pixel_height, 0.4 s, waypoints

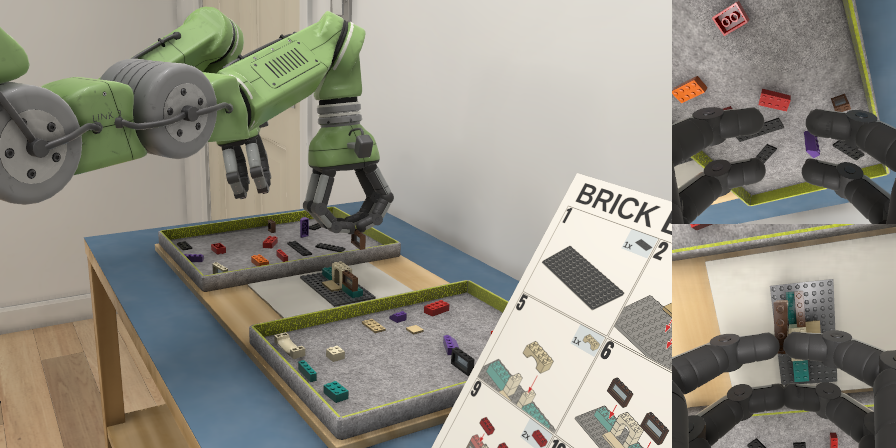R 24 327 980, 11 98 -14, -93 5 -38, 2, tips 18 -10 131, 18 8 131, -18 6 130, -18 -6 129. L -126 324 1163, 24 97 0, -3 0 100, 24, tips 19 20 130, 18 -20 131, -18 -20 131, -18 20 131. Base. Camera 425, 0 31 95, 100 -1 0

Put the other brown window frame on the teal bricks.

R320239068501490499498t500506497i500491495m500493496r500507496 L255193101500500500499t500500500i500500500m500500500r500500500 B500500500
